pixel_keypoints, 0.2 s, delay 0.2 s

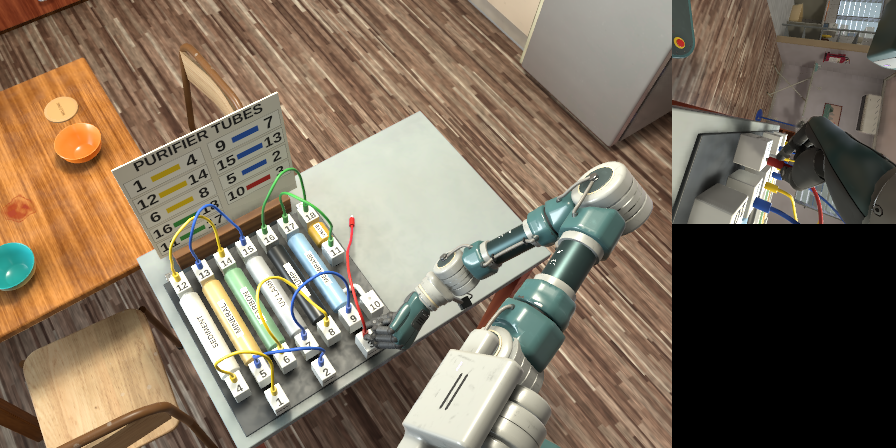R 70 226 1269, -83 18 53, -13 85 -50, 0, tips 2 36 123, 16 53 126, 6 44 68, -10 41 61, -21 40 55. Base. Camera 2092, -1 -50 -87

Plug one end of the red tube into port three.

R583652502532651504530669502t512493501i499511499m500500505r500501503l500500503 B500500500
